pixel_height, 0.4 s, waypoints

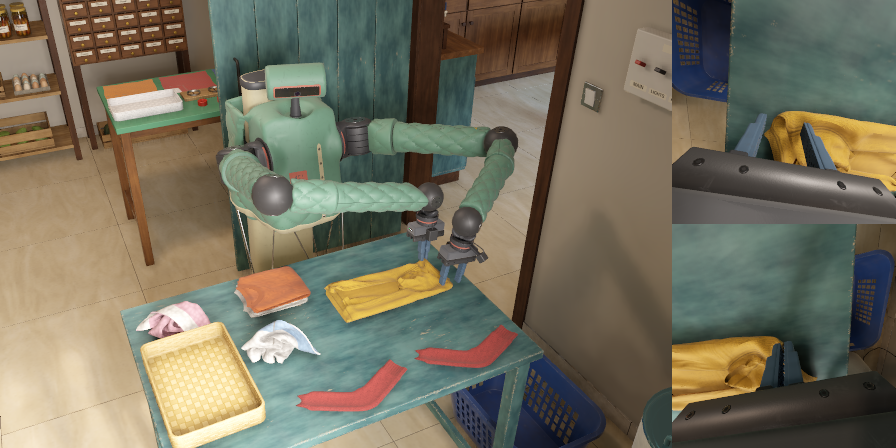R 268 1239 1750, -4 99 -10, 89 8 44, 3. L 342 1254 1648, -16 99 -3, -88 -16 -44, 48. Base. Camera 1282, 0 54 84, 100 1 0

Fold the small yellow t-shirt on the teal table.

R422255043500500500497 L449280021 B500500500
